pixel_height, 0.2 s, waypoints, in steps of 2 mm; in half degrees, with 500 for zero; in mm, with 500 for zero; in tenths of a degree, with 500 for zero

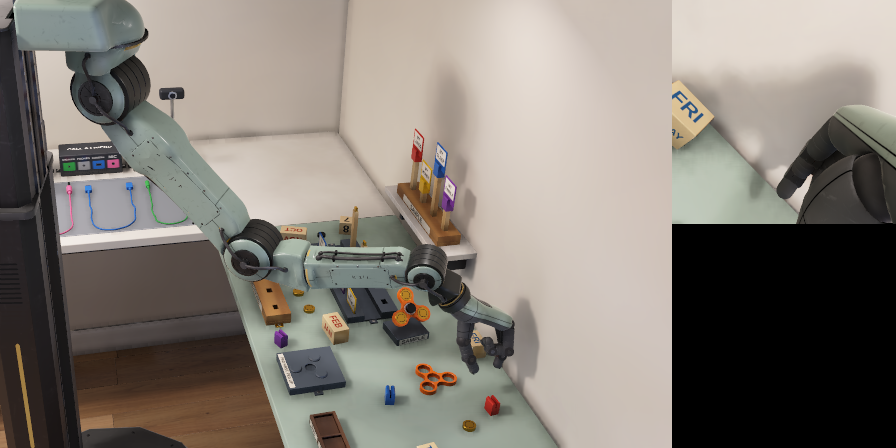R 371 1092 1370, 14 96 -23, 95 -7 30, 18, tips 19 30 148, 20 82 150, 8 52 90, -13 48 79. Base. Camera 1945, 3 50 87, 100 -6 0

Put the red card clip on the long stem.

R487370421500496500500t500500501i499499500m500500500r500500500 B500500500
